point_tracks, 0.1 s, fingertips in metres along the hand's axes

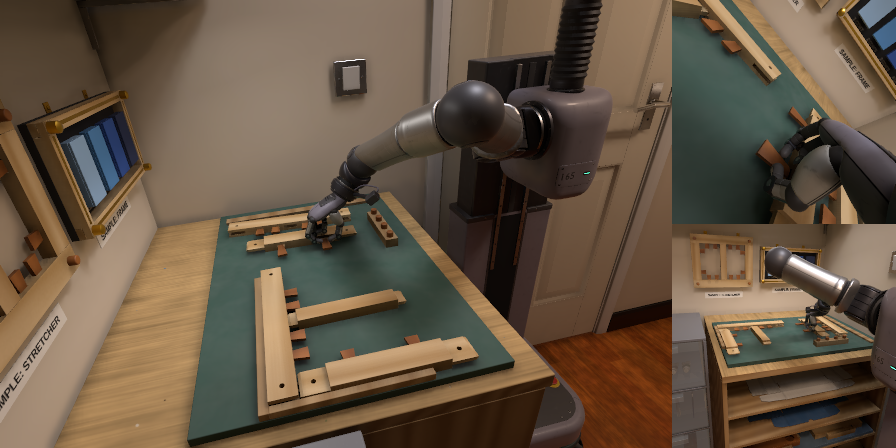R -24 43 835, 6 91 42, -98 13 -13, 4, tips 15 27 90, 16 50 92, 5 37 56, -9 36 49. Base. Camera 449, -8 -88 -46
0: (320.0, 192.2, 0.784)
1: (329.4, 241.5, 0.836)
2: (319.0, 243.0, 0.833)
3 thumb: (0.015, 0.027, 0.090)
4 index: (0.016, 0.050, 0.092)
5 middle: (0.005, 0.037, 0.056)
6 ring: (-0.009, 0.036, 0.049)
base: (0.000, 0.000, 0.000)

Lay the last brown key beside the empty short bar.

0: (319.9, 190.9, 0.790)
1: (328.4, 240.2, 0.841)
2: (319.7, 241.3, 0.839)
3 thumb: (0.016, 0.030, 0.089)
4 index: (0.016, 0.048, 0.090)
6 ring: (-0.008, 0.035, 0.050)
